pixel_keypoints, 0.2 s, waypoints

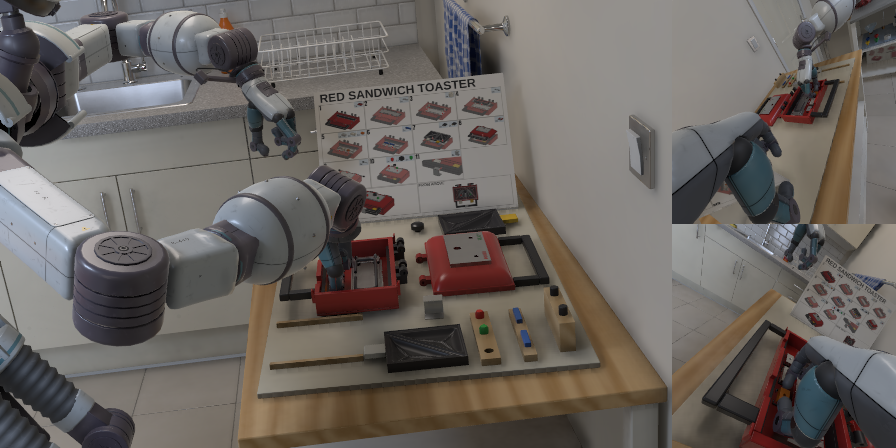R 5 114 1737, 10 91 39, 8 -40 91, 6, tips 24 38 134, 27 74 136, 9 56 79. L -125 -142 2040, 12 93 35, -73 -16 66, 28, tips 24 -25 134, 24 -92 136, 9 -54 92. Base. Camera 754, -11 -93 -35

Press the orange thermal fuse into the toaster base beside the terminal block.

R495504501501598502502591499t505529484i506475485m500500500 L433317500432397501449401499t500500500i500500500m500500500 B500500500
